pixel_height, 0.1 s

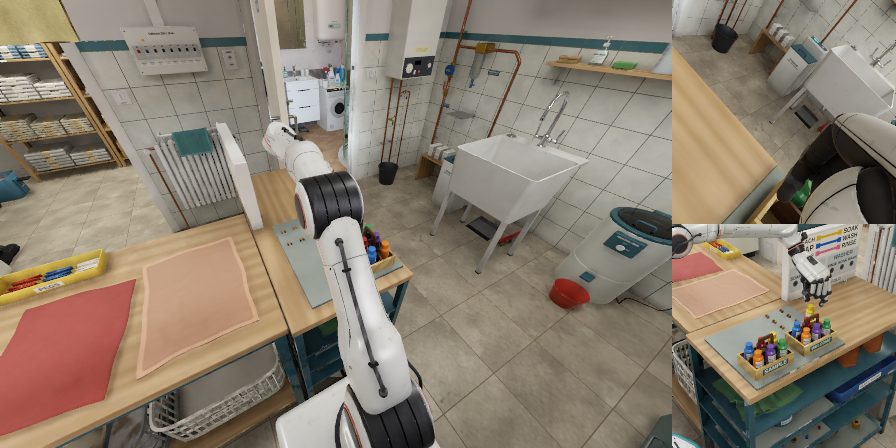R -84 532 812, 1 100 -1, 72 -1 70, 22, tips 21 36 177, 22 97 178, 9 62 101, -14 57 90, -31 56 80. Base. Camera 670, 0 65 76, 100 0 0

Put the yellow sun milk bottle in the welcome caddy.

R309193133500494502500t500500500i500499500m500500503r500500503l500500501
